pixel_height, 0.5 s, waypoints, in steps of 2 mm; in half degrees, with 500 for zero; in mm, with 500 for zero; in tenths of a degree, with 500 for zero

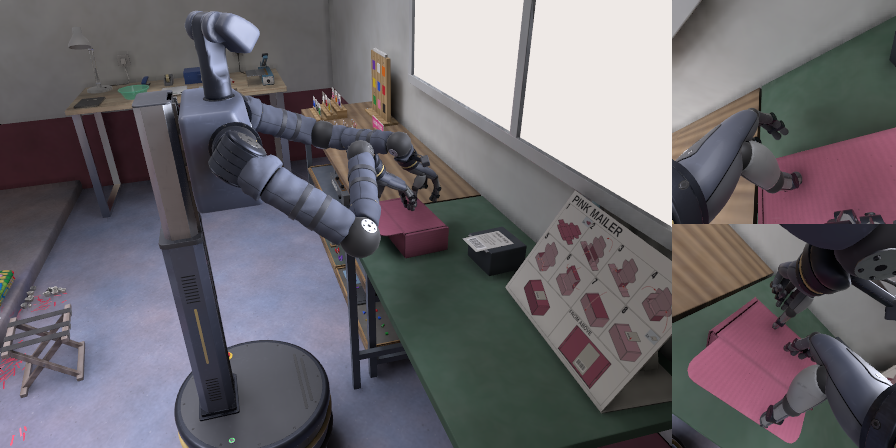R 124 705 1391, -2 100 -1, 92 3 38, 96, tips 15 -11 123, 21 104 125, 4 105 126, -12 106 122, -28 103 103. L 239 732 1490, -6 100 -5, -85 -8 -52, 60, tips 15 -10 125, 23 -85 125, 6 -85 125, -10 -40 66, -22 -39 60. Base. Camera 1601, -3 47 88, 100 6 0

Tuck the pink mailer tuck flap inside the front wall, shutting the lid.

R389216433508500482489t500509502i500496501m500493500r500491500l500494503 L422203428502500500507t498507500i500500500r500499500l500500499 B500500500
